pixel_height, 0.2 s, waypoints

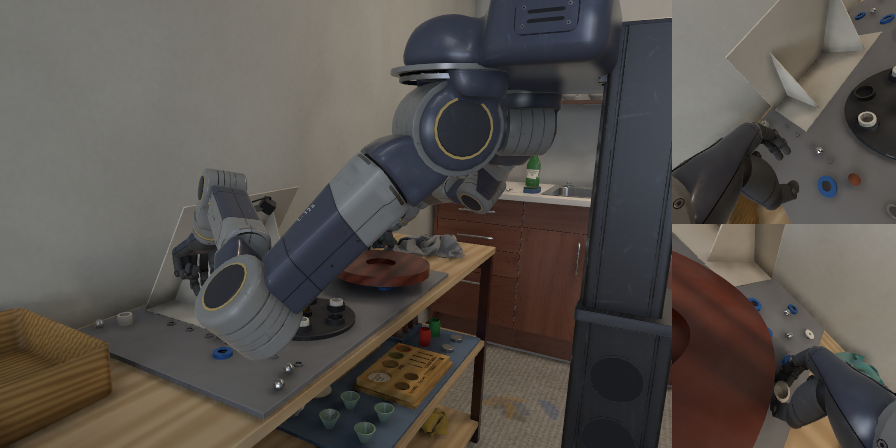R 141 420 1494, 0 100 0, -93 0 37, 26, tips 15 27 125, 24 67 126, 6 69 126, -10 40 65, -21 39 59. L -241 317 887, 0 100 0, 62 0 -78, 38, tips 15 -20 124, 24 -73 125, 6 -73 125, -10 -40 66, -21 -39 60. Base. Camera 455, 0 20 98, 100 -1 0

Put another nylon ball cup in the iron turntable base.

R378258036500500501483t501511497i499495499m500496498r500500497l501501498 L206291138501500500500t500500500i500501500m500500500r500500500l501500499 B501500500
